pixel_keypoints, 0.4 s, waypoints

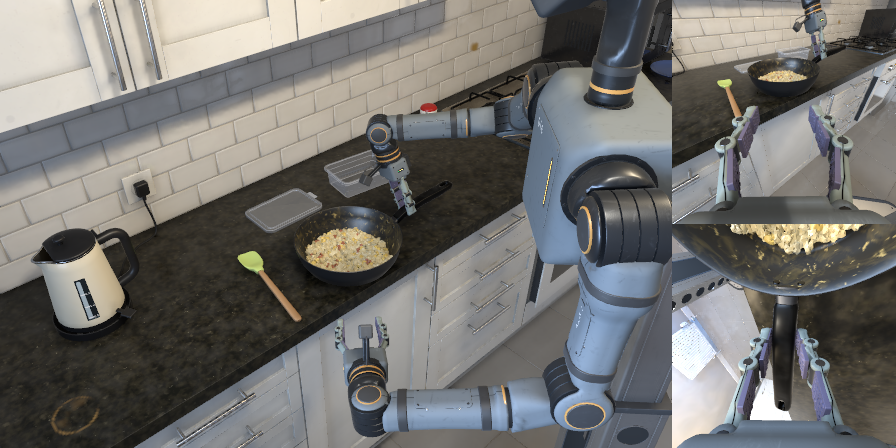R 188 -50 1592, 34 82 46, -46 -28 84, 29. L 48 205 1179, -4 -45 89, 100 -6 1, 62. Camera 999, -4 -81 -59

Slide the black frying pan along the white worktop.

R568427475580491477578487463 L528712499
